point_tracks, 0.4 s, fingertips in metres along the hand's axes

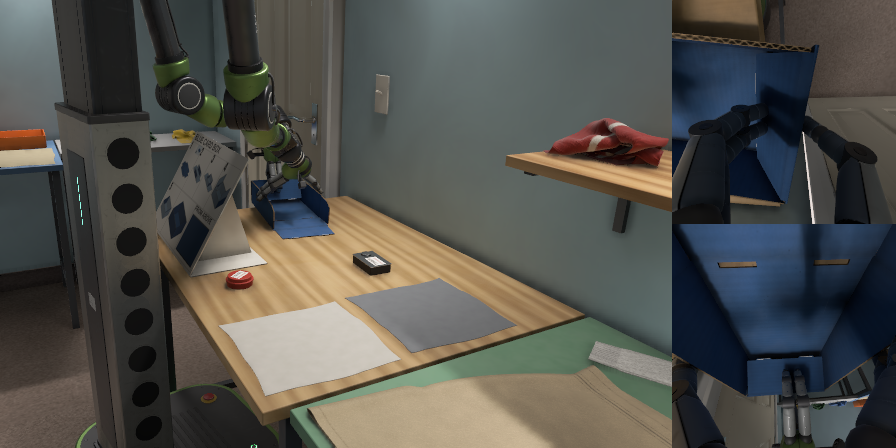R -144 -85 1762, -24 70 68, -91 9 -41, 126, tips 0 -101 129, 12 103 128, -12 96 133. L -209 -121 1889, 0 97 24, -35 -22 91, 33, tips 0 25 145, 12 -25 145, -12 -25 145. Base. Camera 537, 3 -95 -32
0: (296.1, 166.1, 1.681)
1: (310.5, 194.0, 1.792)
2: (266.3, 197.4, 1.732)
3 thumb: (0.000, -0.101, 0.129)
4 index: (0.012, 0.103, 0.128)
5 middle: (-0.012, 0.096, 0.133)
10: (271.1, 150.6, 1.861)
11: (270.3, 185.4, 1.913)
12: (274.2, 188.0, 1.865)
13 thumb: (0.000, 0.025, 0.145)
14 index: (0.012, -0.025, 0.145)
15 middle: (-0.012, -0.025, 0.145)
base: (0.000, 0.000, 0.000)

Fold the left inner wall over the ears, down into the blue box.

0: (296.2, 167.6, 1.682)
1: (311.2, 194.9, 1.794)
2: (267.0, 199.1, 1.734)
3 thumb: (0.000, -0.099, 0.130)
4 index: (0.012, 0.097, 0.132)
5 middle: (-0.012, 0.095, 0.133)
10: (271.1, 153.4, 1.864)
11: (270.1, 187.6, 1.918)
12: (273.5, 190.5, 1.876)
13 thumb: (0.000, 0.021, 0.144)
14 index: (0.012, -0.022, 0.145)
15 middle: (-0.012, -0.022, 0.145)
